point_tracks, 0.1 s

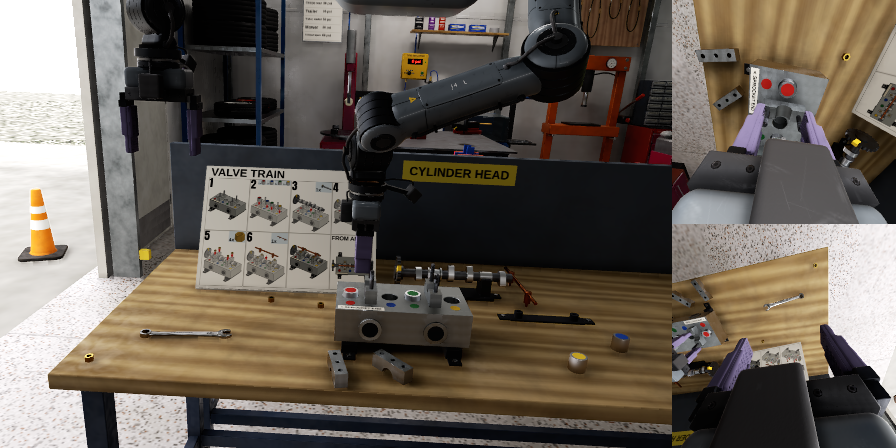R -283 -128 836, -4 96 28, -100 -5 3, 94. L 50 70 964, -5 96 28, 4 -28 96, 51. Base. Camera 495, 4 -96 -28
0: (158.3, 69.0, 0.802)
1: (196.9, 146.9, 0.834)
2: (128.4, 143.7, 0.838)
10: (365.5, 198.2, 0.930)
11: (361.2, 253.4, 0.998)
12: (361.7, 266.5, 0.930)
base: (0.000, 0.000, 0.000)

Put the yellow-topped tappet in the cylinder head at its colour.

0: (158.5, 69.1, 0.802)
1: (197.0, 147.0, 0.834)
2: (128.5, 143.7, 0.838)
10: (390.1, 187.0, 0.913)
11: (384.2, 243.9, 0.981)
12: (386.5, 256.6, 0.913)
